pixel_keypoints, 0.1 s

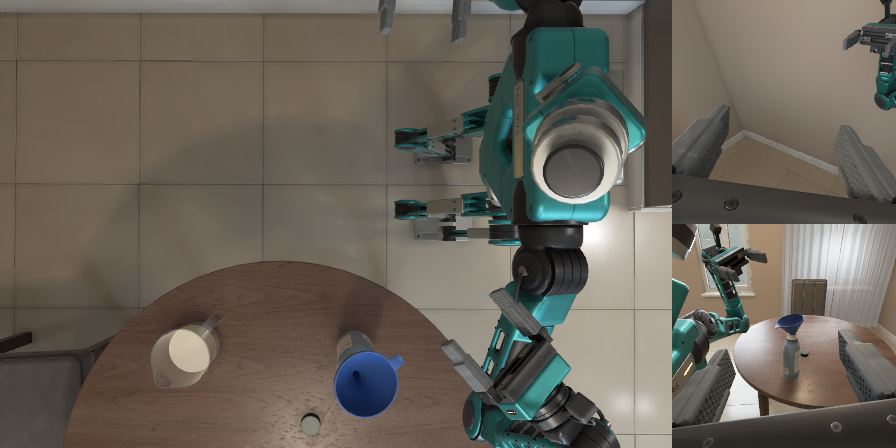R 120 -270 751, -7 100 6, -98 -6 -19, 94. L 187 131 722, -66 -75 8, 71 -58 39, 94. Camera 1249, 0 -1 -100

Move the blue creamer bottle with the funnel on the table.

hold
